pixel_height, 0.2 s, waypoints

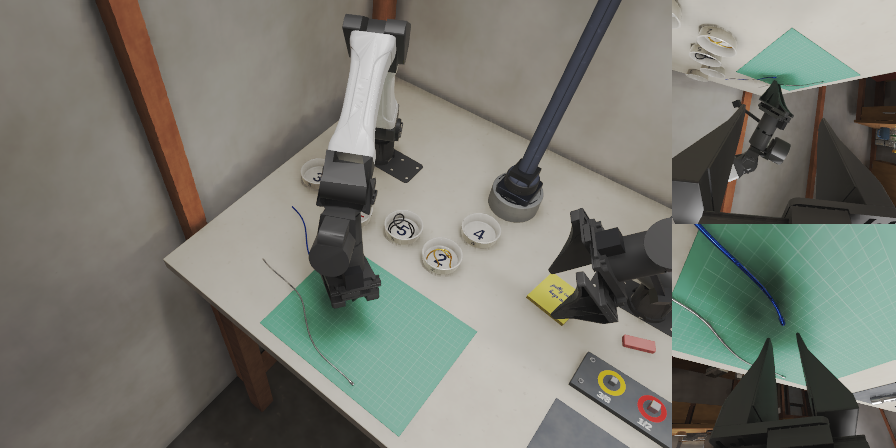R 10 802 476, 8 93 -35, 97 1 26, 26. L 323 671 406, -76 63 15, -20 -1 -98, 75. Camera 831, 0 78 62, 100 1 0

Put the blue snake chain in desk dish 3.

R343297015502501500499 L558291159500500500500
